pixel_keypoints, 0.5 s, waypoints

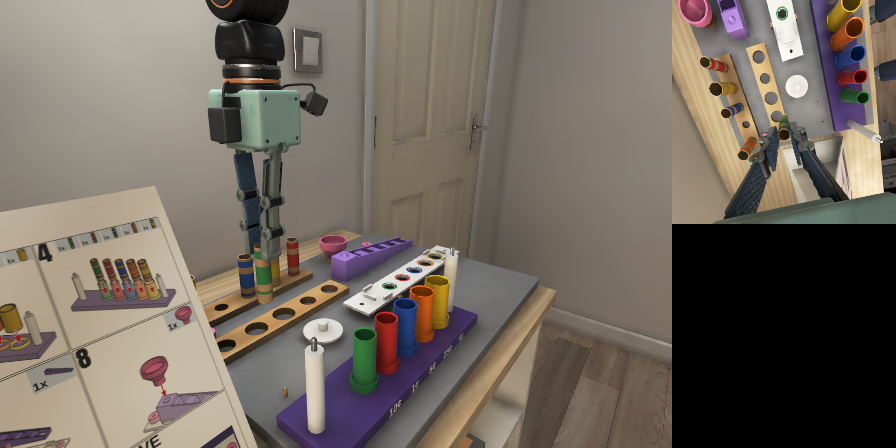R -95 20 485, -1 94 33, 75 23 -63, 20. Base. Camera 345, -1 -95 -32

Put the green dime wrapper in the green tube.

R531360230515534260542548254 B500500500
